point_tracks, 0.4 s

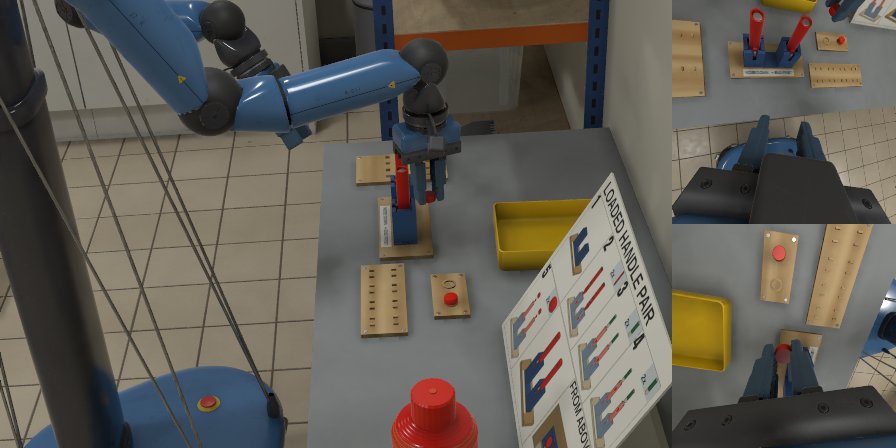R 147 -50 1773, 8 84 54, -95 23 -21, 20. L -65 -148 1883, 55 82 16, -30 37 -88, 36. Base. Camera 1075, -8 -84 -54
0: (424.9, 124.4, 1.708)
1: (439.6, 188.7, 1.777)
2: (416.1, 194.2, 1.769)
10: (256.4, 74.9, 1.864)
11: (290.6, 140.3, 1.858)
12: (301.7, 130.1, 1.907)
base: (0.000, 0.000, 0.000)

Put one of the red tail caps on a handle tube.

0: (408.9, 87.4, 1.741)
1: (415.3, 151.7, 1.813)
2: (409.1, 157.3, 1.799)
10: (256.3, 74.8, 1.863)
11: (290.5, 140.2, 1.858)
12: (301.6, 130.0, 1.907)
